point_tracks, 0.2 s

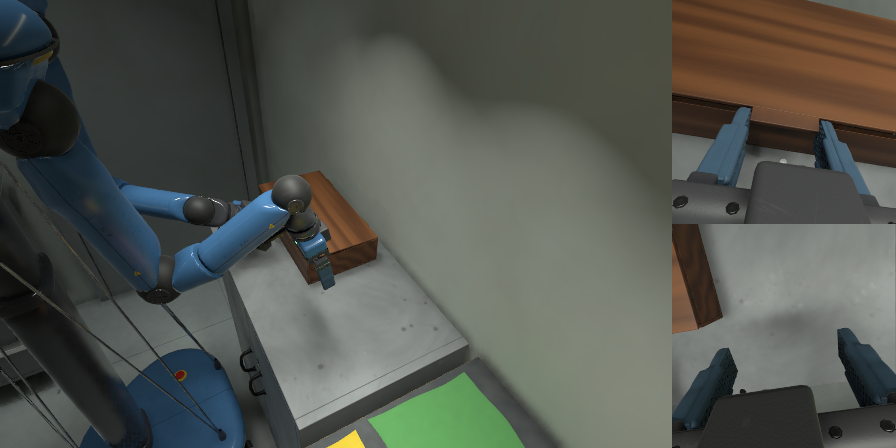R -41 98 941, 19 68 71, 47 57 -68, 94. L -182 -6 1219, 77 13 63, 46 57 -68, 60. Base. Camera 880, 0 -76 -65
0: (304.1, 230.8, 0.856)
1: (306.2, 250.9, 0.979)
2: (328.3, 283.5, 0.902)
10: (234.8, 215.2, 1.143)
11: (277.6, 228.9, 1.192)
12: (267.7, 213.4, 1.246)
base: (0.000, 0.000, 0.000)

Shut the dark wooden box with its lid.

0: (304.5, 231.0, 0.856)
1: (306.6, 251.1, 0.980)
2: (328.7, 283.7, 0.902)
10: (235.5, 216.7, 1.145)
11: (277.7, 229.5, 1.197)
12: (268.8, 215.3, 1.245)
